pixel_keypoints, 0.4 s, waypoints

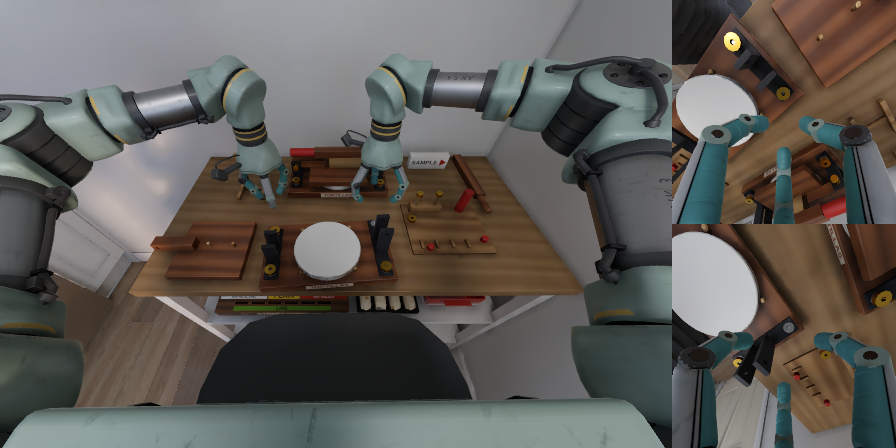R 102 -83 570, 2 67 74, 89 -36 30, 77, tips 0 -47 146, 40 23 146, -40 23 146. L -163 -71 554, 1 64 77, -99 -12 11, 40, tips 0 28 146, 25 -14 147, -24 -14 146. Base. Camera 555, 0 -64 -77

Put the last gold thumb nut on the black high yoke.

R545385500512465483564436517t500465501i531518501m469518501 L421392500421454501446458499t500500500i501500500m499500500 B500500500
